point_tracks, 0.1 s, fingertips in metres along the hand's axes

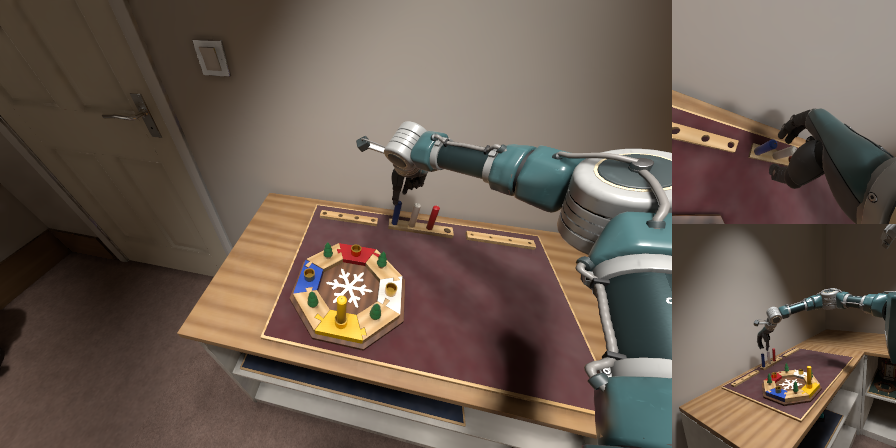R 176 -82 729, 0 73 68, 46 -61 65, 42, tips 15 19 124, 24 75 125, 7 75 125, -10 40 66, -21 39 60. Base. Camera 608, 0 -72 -70
0: (406.4, 154.6, 0.647)
1: (394.7, 199.8, 0.709)
2: (401.4, 188.0, 0.749)
3 thumb: (0.015, 0.019, 0.124)
4 index: (0.024, 0.075, 0.125)
5 middle: (0.007, 0.075, 0.125)
6 ring: (-0.010, 0.040, 0.066)
7 little: (-0.021, 0.039, 0.060)
base: (0.000, 0.000, 0.000)

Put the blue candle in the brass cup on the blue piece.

0: (406.3, 159.3, 0.677)
1: (395.0, 202.1, 0.740)
2: (401.5, 190.4, 0.780)
3 thumb: (0.014, 0.019, 0.124)
